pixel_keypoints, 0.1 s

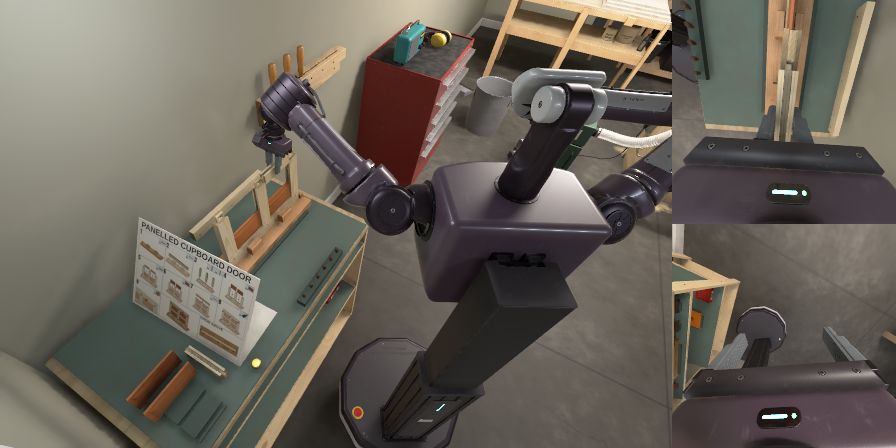R 597 -159 1117, -5 65 76, 100 3 4, 110. L -208 -186 1156, -12 73 67, -87 -41 29, 21. Base. Camera 1050, 5 -64 -76

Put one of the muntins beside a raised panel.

R701380500 L437370503435415500439419505 B500500500
